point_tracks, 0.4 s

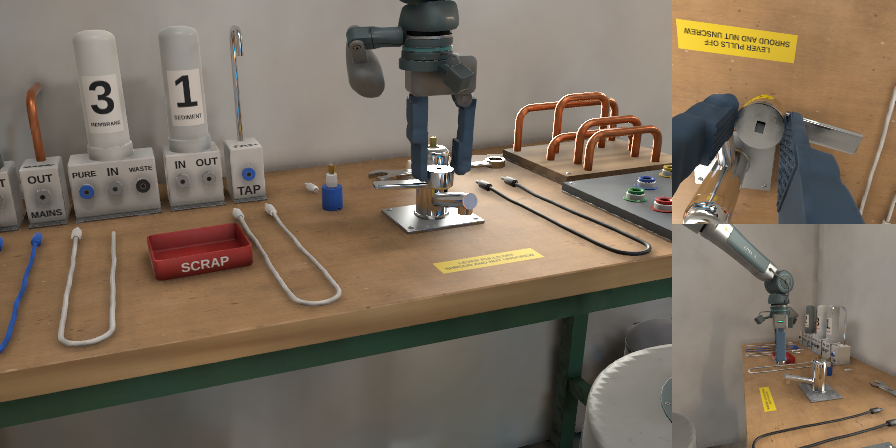R 119 -73 872, 3 93 37, -99 8 -11, 38. Camera 360, -3 -94 -35
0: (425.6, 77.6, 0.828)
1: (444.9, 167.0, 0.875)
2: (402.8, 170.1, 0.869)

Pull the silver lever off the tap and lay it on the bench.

0: (391.2, 129.9, 0.828)
1: (401.8, 214.1, 0.887)
2: (380.8, 224.1, 0.853)
